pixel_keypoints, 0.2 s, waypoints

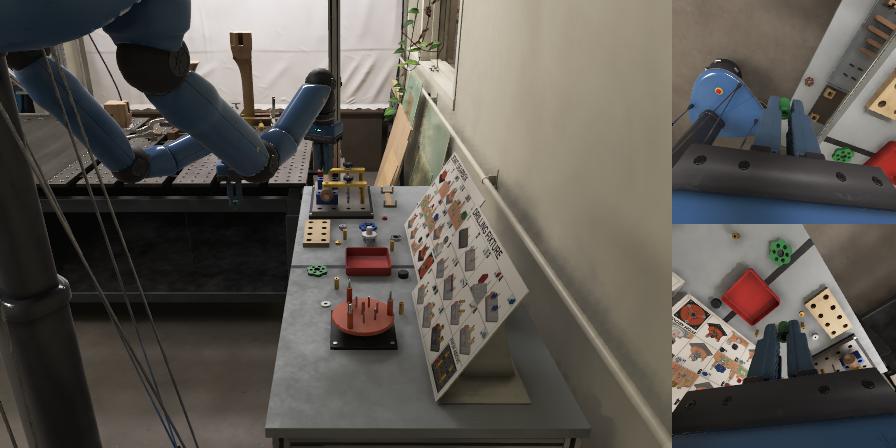R -29 -161 1530, 4 87 49, -87 -20 45, 13. L -305 -70 1704, 0 91 41, 98 -9 19, 13. Base. Camera 798, 0 -91 -41

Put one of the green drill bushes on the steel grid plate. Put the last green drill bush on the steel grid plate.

R486347500492412502485410498 L396408500403464499396465501 B530526489
